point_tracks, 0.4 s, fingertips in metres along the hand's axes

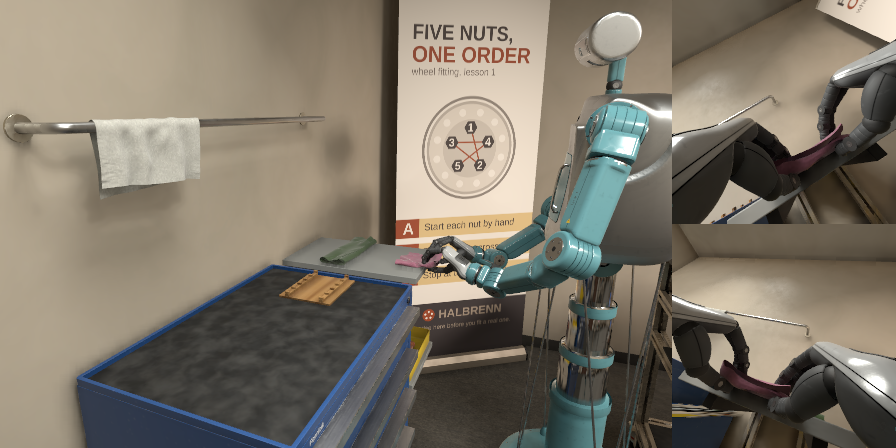R 329 109 1461, -89 43 -16, -43 -90 -3, 13, tips 15 33 124, 21 61 125, 4 61 125. L 295 127 1391, -66 30 69, 44 90 3, 13, tips 15 -33 124, 21 -60 125, 4 -61 125. Base. Camera 1439, -1 -97 -24
0: (464.3, 240.2, 1.481)
1: (436.1, 260.4, 1.462)
2: (431.9, 251.6, 1.461)
3 thumb: (0.015, 0.033, 0.124)
4 index: (0.021, 0.061, 0.125)
5 middle: (0.004, 0.061, 0.125)
10: (460.8, 253.7, 1.308)
11: (430.5, 268.0, 1.391)
12: (426.0, 258.6, 1.391)
13 thumb: (0.015, -0.033, 0.124)
14 index: (0.021, -0.060, 0.125)
15 middle: (0.004, -0.061, 0.125)
base: (0.000, 0.000, 0.000)

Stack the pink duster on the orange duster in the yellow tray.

0: (465.0, 240.8, 1.481)
1: (436.2, 259.9, 1.461)
2: (433.1, 253.3, 1.461)
3 thumb: (0.015, 0.037, 0.124)
4 index: (0.021, 0.057, 0.126)
5 middle: (0.004, 0.056, 0.125)
10: (461.4, 255.0, 1.309)
11: (430.1, 267.3, 1.391)
12: (427.4, 261.6, 1.391)
13 thumb: (0.018, -0.059, 0.113)
14 index: (0.020, -0.042, 0.118)
15 middle: (0.004, -0.052, 0.122)
